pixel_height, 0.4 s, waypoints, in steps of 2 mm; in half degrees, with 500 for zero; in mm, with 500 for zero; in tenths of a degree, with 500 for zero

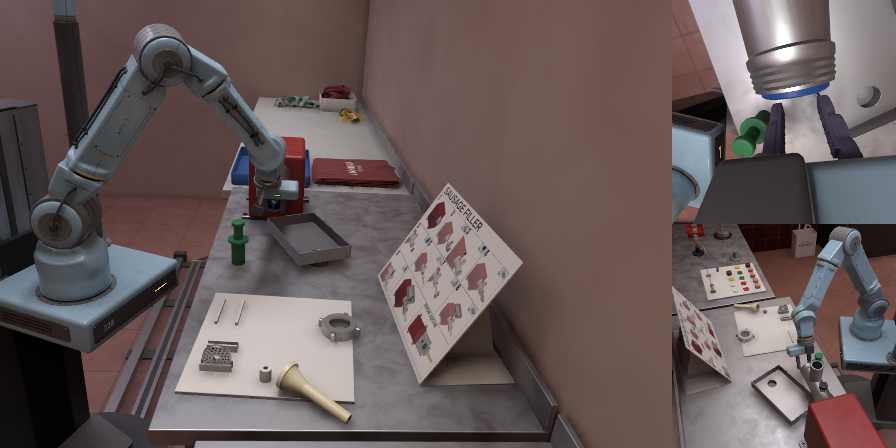R -145 527 1307, -4 91 41, 100 1 7, 33. Base. Camera 1487, 3 39 92, 100 -7 0

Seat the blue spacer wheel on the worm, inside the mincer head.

R272210476539501502467 B500500500
